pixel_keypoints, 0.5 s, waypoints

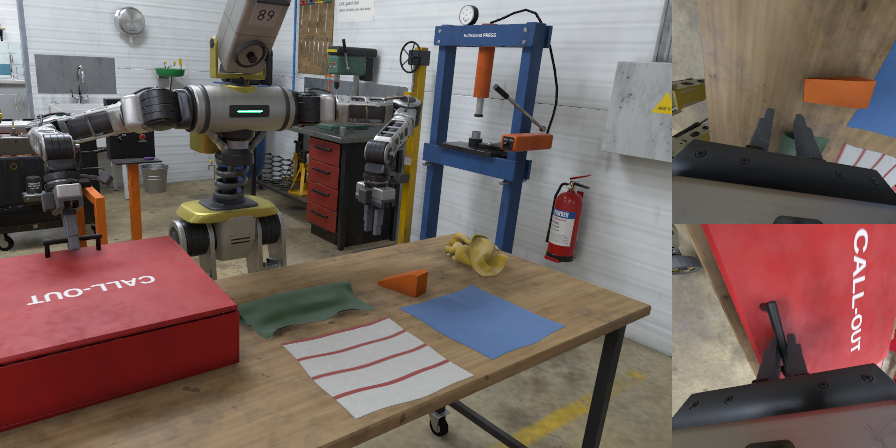R -556 44 1157, 18 98 -3, 55 -13 -82, 11. L 99 13 1486, -5 96 28, 57 26 -78, 28. Base. Camera 573, 5 -96 -28

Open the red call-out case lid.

R230428490238511486240509491 L538441500 B500500500
